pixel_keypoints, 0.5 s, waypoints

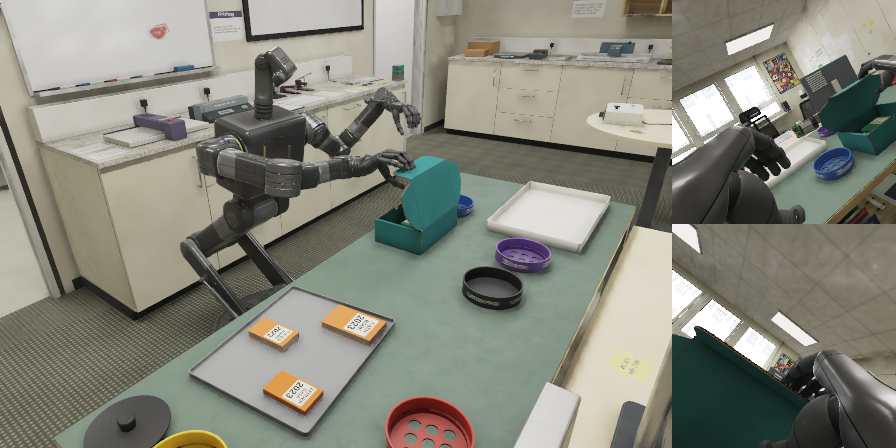R 205 -143 1336, 73 60 -32, 30 -71 -64, 60, tips 15 9 124, 21 83 125, 5 83 125, -13 84 122, -27 88 109. L 274 -374 1788, 19 96 -21, -42 28 87, 43, tips 15 -19 124, 21 -77 126, 4 -76 125, -12 -77 122, -28 -78 109. Base. Camera 654, -3 -90 -43

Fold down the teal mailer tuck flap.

R524367431548419465558406474t501523497i500487499m500493499r500492500l499490499 L586327447581371429590361434t500499500i500503500m499502500r500503500l500503500 B500500500
